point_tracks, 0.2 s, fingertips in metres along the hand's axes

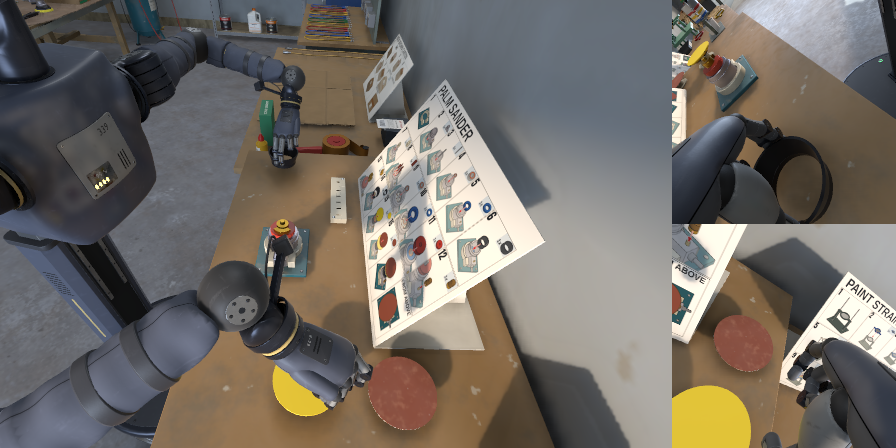R -14 222 490, -6 71 70, 98 19 -10, 38, tips 15 11 114, 15 84 115, 6 43 74, -10 40 66, -21 39 59. L -168 -226 1066, -6 71 70, 13 -69 71, 86, tips 15 4 125, 24 -98 126, 6 -96 125, -10 -40 61, -21 -40 55. Base. Camera 656, 6 -71 -70
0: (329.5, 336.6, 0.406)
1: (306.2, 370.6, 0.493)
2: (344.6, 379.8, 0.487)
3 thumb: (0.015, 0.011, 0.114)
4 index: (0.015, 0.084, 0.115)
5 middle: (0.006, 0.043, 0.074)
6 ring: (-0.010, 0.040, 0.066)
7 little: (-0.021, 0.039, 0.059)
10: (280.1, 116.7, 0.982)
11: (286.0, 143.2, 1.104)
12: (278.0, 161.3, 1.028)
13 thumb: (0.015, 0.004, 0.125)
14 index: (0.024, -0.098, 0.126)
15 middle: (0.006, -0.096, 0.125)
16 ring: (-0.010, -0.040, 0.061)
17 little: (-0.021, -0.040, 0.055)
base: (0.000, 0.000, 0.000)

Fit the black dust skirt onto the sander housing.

0: (329.6, 337.1, 0.406)
1: (306.2, 371.0, 0.493)
2: (344.8, 380.3, 0.487)
4 index: (0.015, 0.083, 0.115)
5 middle: (0.006, 0.044, 0.073)
10: (279.6, 114.9, 0.936)
11: (286.2, 144.1, 1.052)
12: (277.0, 160.1, 0.988)
13 thumb: (0.015, -0.012, 0.127)
14 index: (0.023, -0.091, 0.127)
15 middle: (0.006, -0.086, 0.125)
16 ring: (-0.010, -0.041, 0.058)
17 little: (-0.021, -0.041, 0.053)
